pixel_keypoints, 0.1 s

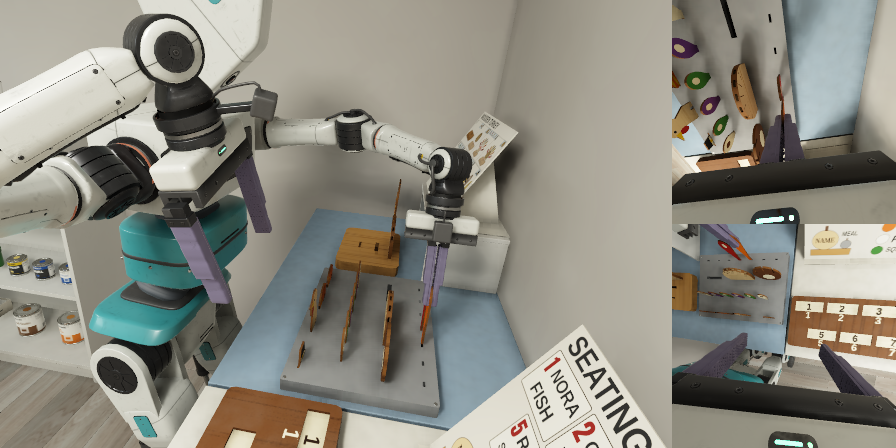R -124 42 526, 16 81 57, -22 59 -78, 128. L 183 145 770, -9 98 19, 98 12 -13, 3. Base. Camera 531, 7 -92 -39

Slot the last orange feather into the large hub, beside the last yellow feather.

R376428500 L597505508592593517583592516 B500500500
